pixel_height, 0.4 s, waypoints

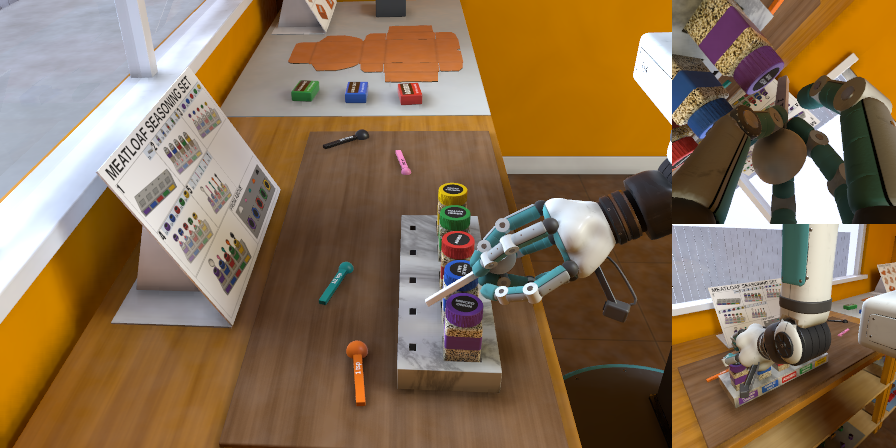R 164 491 664, -90 44 2, -43 -89 17, 5, tips 0 -9 148, 29 -9 147, 6 8 147, -8 10 148, -29 -10 146. Base. Camera 660, -2 53 85, 100 4 0

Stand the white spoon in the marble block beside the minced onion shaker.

R466249190473495458495t500504498i500500500m496496497r505494496l500500500 B500500500
